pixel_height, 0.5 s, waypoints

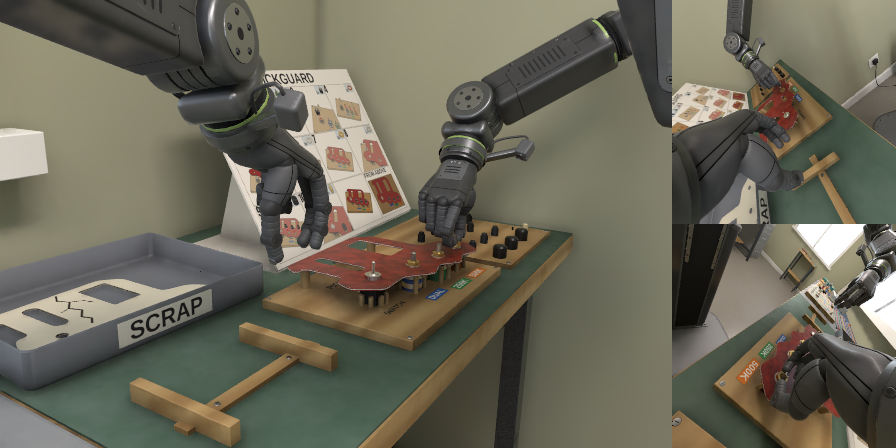R 158 243 774, -3 100 -5, -48 -6 -87, 4, tips 14 27 90, 15 50 90, 6 37 57, -8 33 52, -17 33 47. L -38 165 532, 0 100 0, -52 0 -85, 40, tips 13 -13 104, 20 -66 105, 6 -65 105, -8 -34 56, -18 -33 50. Base. Camera 273, 0 26 96, 100 -1 0

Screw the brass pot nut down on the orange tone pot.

R452246031499532501503t500499500i500501500m500500500r500500500l500500500 L292242108500500500499t500500500i500501500m500499500r499500500l500500500 B500500500
